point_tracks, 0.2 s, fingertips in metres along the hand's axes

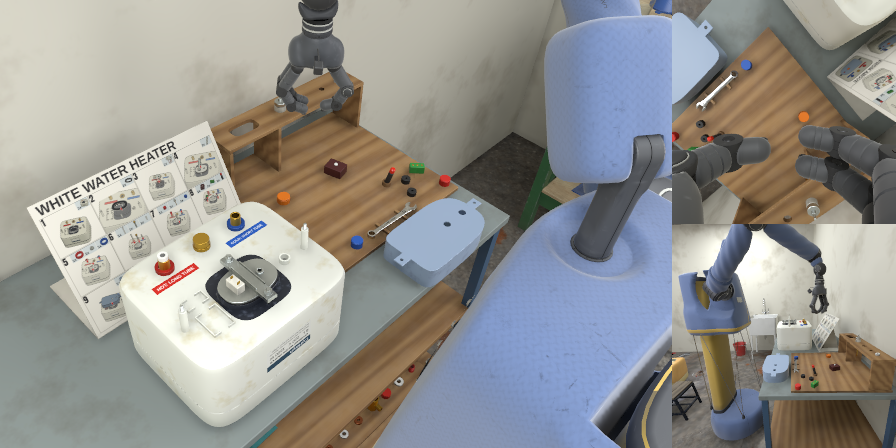R -47 -247 1371, -6 72 69, -100 -4 -5, 24, tips 0 -24 159, 15 23 160, -15 22 160. Base. Camera 1113, 7 -71 -70
0: (315.0, 57.1, 1.288)
1: (323.0, 107.9, 1.372)
2: (302.6, 107.0, 1.370)
3 thumb: (0.000, -0.024, 0.159)
4 index: (0.015, 0.023, 0.160)
5 middle: (-0.015, 0.022, 0.160)
base: (0.000, 0.000, 0.000)

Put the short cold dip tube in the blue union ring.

0: (319.4, 51.1, 1.333)
1: (327.0, 100.1, 1.418)
2: (307.1, 99.9, 1.414)
4 index: (0.015, 0.022, 0.160)
